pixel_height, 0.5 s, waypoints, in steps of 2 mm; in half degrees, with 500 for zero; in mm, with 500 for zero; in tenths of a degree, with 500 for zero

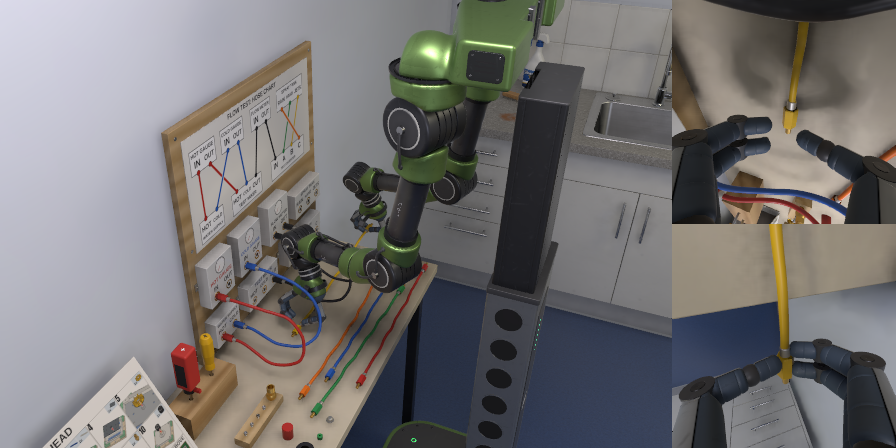R 94 1224 1865, -13 93 34, -89 -26 38, 7, tips 0 -10 126, 12 13 131, -12 14 132. L -117 1219 1406, -34 93 -13, 88 26 -40, 24, tips 0 21 130, 12 -20 131, -12 -20 130. Base. Camera 2106, 0 54 84, 100 1 0

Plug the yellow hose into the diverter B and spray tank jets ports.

R367230441500500500493t500510495i500488493m500487492 L296327430496499490499t500500500i500500501m500500500 B500500500
